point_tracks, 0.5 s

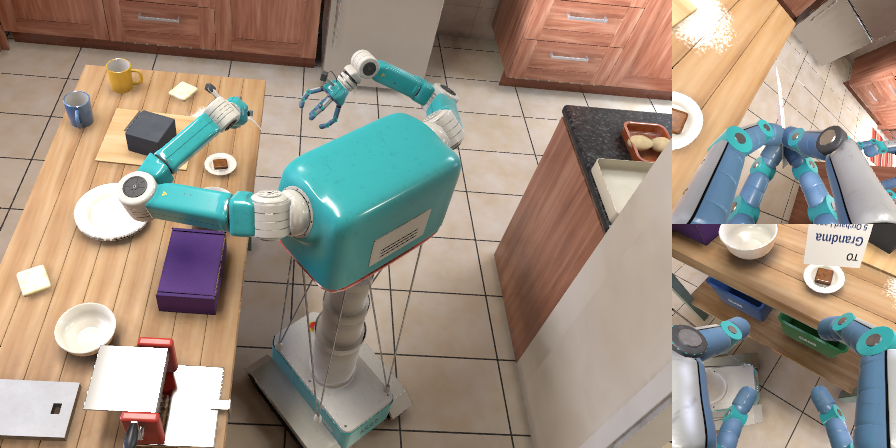R -70 -327 1883, -73 66 19, -2 -29 96, 69, tips 0 -42 123, 41 0 123, 0 41 123, -42 0 123. L -271 -320 1791, 8 -21 97, 7 -97 -22, 0, tips 0 6 122, 8 0 123, 0 -7 122, -7 0 123. Base. Camera 2329, 11 -64 -76
0: (340.8, 85.7, 1.860)
1: (311.4, 115.8, 1.840)
2: (311.9, 112.0, 1.926)
3: (0.000, -0.042, 0.123)
4: (0.041, 0.000, 0.123)
5: (0.000, 0.041, 0.123)
6: (-0.042, 0.000, 0.123)
10: (229.4, 112.4, 1.674)
11: (240.0, 107.1, 1.789)
12: (239.7, 114.2, 1.793)
13: (0.000, 0.006, 0.122)
14: (0.008, 0.000, 0.123)
15: (0.000, -0.007, 0.122)
16: (-0.007, 0.000, 0.123)
base: (0.000, 0.000, 0.000)

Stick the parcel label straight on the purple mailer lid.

0: (340.6, 85.9, 1.860)
1: (311.2, 116.0, 1.840)
2: (311.7, 112.2, 1.925)
10: (229.2, 112.9, 1.673)
11: (239.8, 107.6, 1.788)
12: (239.5, 114.7, 1.792)
13: (0.000, -0.001, 0.117)
14: (-0.001, 0.004, 0.119)
15: (-0.001, 0.001, 0.117)
16: (0.004, 0.000, 0.116)
base: (0.000, -0.012, 0.262)
